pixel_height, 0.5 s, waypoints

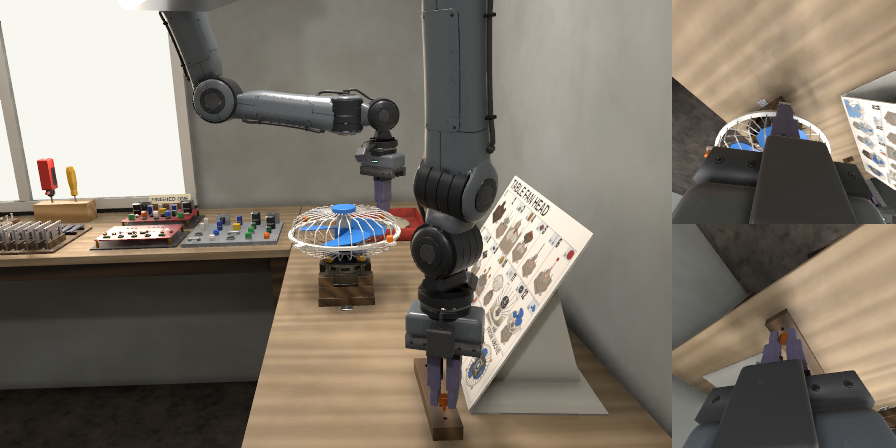R 130 417 654, 0 100 0, -94 0 34, 12. L 97 295 1233, 0 100 0, 71 0 -71, 0. Base. Camera 473, -1 26 97, 100 4 0

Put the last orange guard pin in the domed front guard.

R373304120500519500488 L382206178 B500500500
